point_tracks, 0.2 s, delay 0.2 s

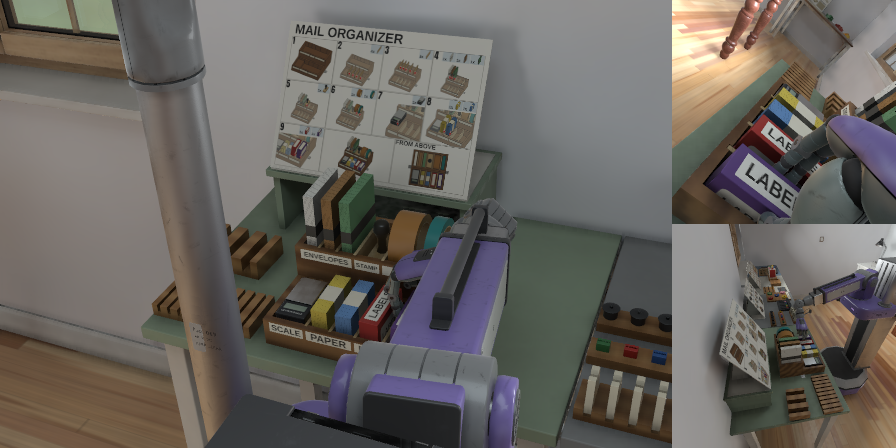R 129 148 1517, 0 82 58, -91 -23 33, 33, tips 15 24 122, 24 71 123, 7 71 123, -8 28 64, -17 31 56. Base. Camera 1822, -7 -84 -54
0: (414.4, 253.5, 1.448)
1: (425.4, 314.0, 1.508)
2: (396.2, 305.7, 1.526)
3: (0.015, 0.024, 0.122)
4: (0.024, 0.071, 0.123)
5: (0.007, 0.071, 0.123)
6: (-0.008, 0.028, 0.064)
7: (-0.017, 0.031, 0.056)
base: (0.000, 0.000, 0.000)

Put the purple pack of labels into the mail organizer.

0: (414.6, 250.7, 1.445)
1: (427.7, 312.0, 1.504)
2: (394.4, 302.6, 1.524)
3: (0.015, 0.019, 0.122)
4: (0.024, 0.075, 0.123)
5: (0.007, 0.075, 0.123)
6: (-0.009, 0.028, 0.064)
7: (-0.016, 0.031, 0.058)
